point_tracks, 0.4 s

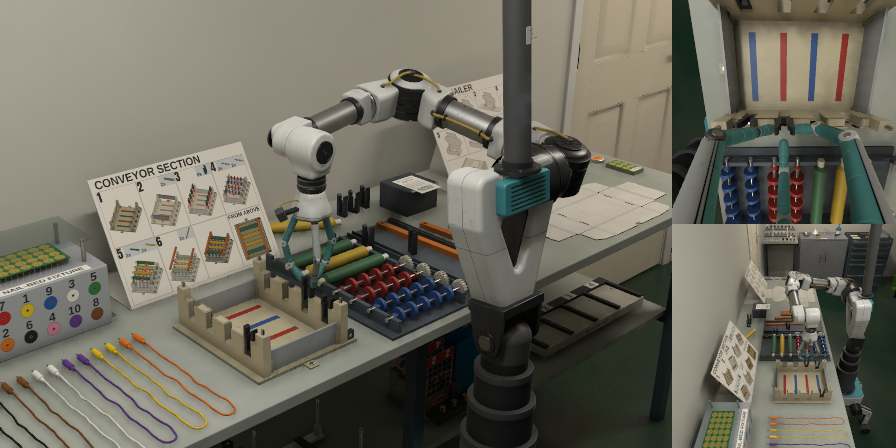R -51 114 2082, -1 91 42, -21 -41 89, 23, tips 0 -21 199, 19 12 200, -9 5 197. Base. Camera 1033, 1 -92 -39
0: (310.7, 225.3, 2.032)
1: (312.7, 281.7, 2.062)
2: (308.8, 272.4, 2.101)
3: (0.000, -0.021, 0.199)
4: (0.019, 0.012, 0.200)
5: (-0.009, 0.005, 0.197)
base: (0.000, 0.000, 0.000)

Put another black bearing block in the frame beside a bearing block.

0: (310.6, 233.1, 2.039)
1: (311.9, 287.6, 2.076)
2: (309.4, 281.4, 2.101)
3: (0.000, -0.016, 0.198)
4: (0.013, 0.004, 0.197)
